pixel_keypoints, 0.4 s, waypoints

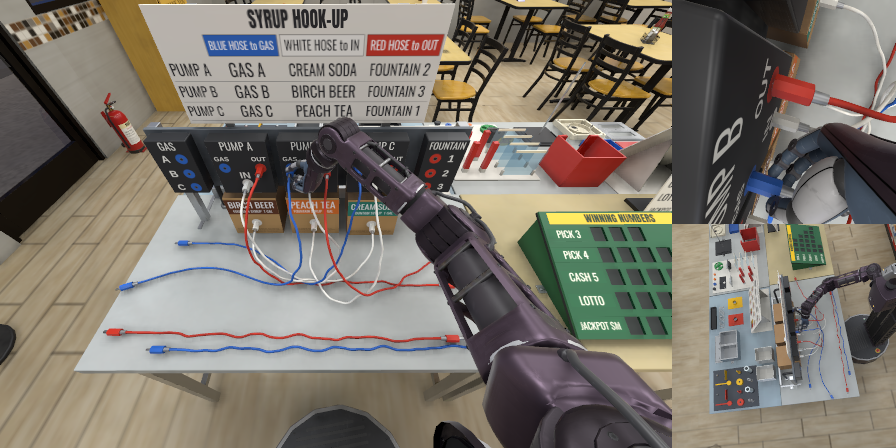R -110 -124 637, -84 -15 51, 26 72 64, 12, tips 10 27 104, 22 53 105, 5 51 105, -8 36 47, -18 35 43. Base. Head -9 49. Camera 664, 0 -66 -75

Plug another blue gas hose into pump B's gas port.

R495427502449406483459439518t501483501i498516500m500521500r500499503l500499503 B500500500 E500500
